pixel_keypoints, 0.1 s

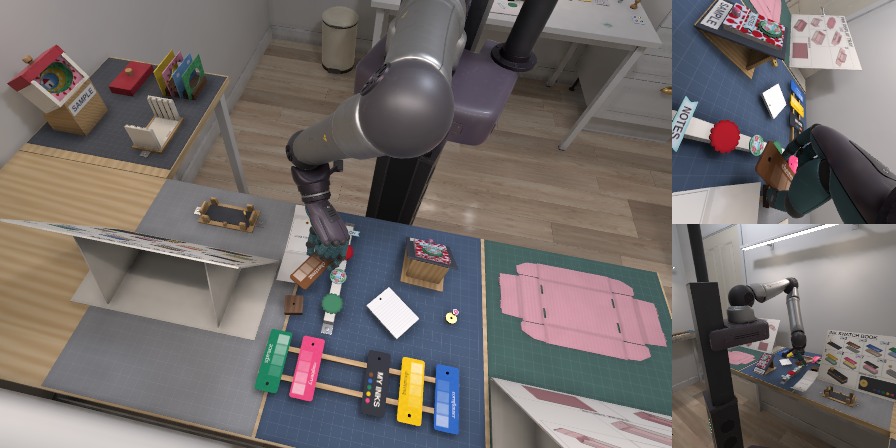R -32 75 787, -34 79 51, 77 55 -34, 27, tips 15 18 124, 15 74 125, 6 45 63, -10 43 56, -22 42 50. Base. Camera 1644, 4 -55 -83

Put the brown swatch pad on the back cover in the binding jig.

R491452524466506529473521530t501510499i501490499m500500500r500500500l500500500 B500500500
